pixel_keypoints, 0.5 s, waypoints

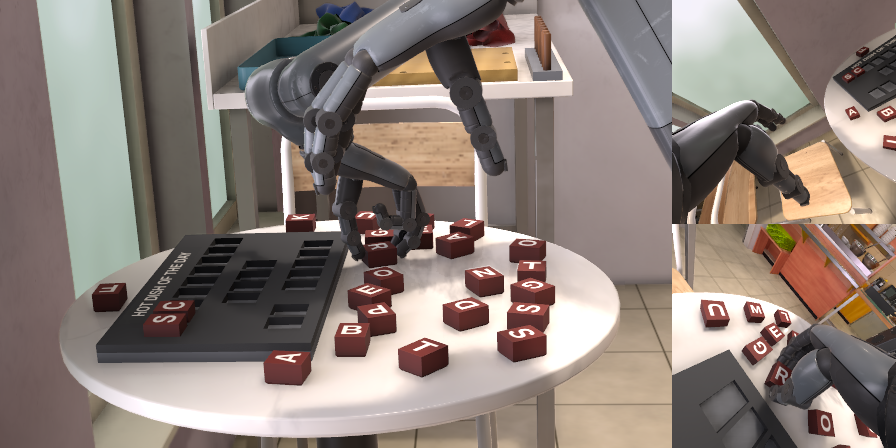R 52 24 1318, 6 96 28, 96 -13 24, 33, tips 17 20 123, 26 69 125, 6 69 125, -13 40 67. L 52 -44 793, 6 96 28, 100 -6 -2, 96, tips 17 13 122, 29 -106 123, 6 -107 125, -18 -107 121. Base. Camera 419, -6 -96 -28

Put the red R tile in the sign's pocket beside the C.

R509351477501504486531504470t501513498i500494499m500494498r500500496 B500500500
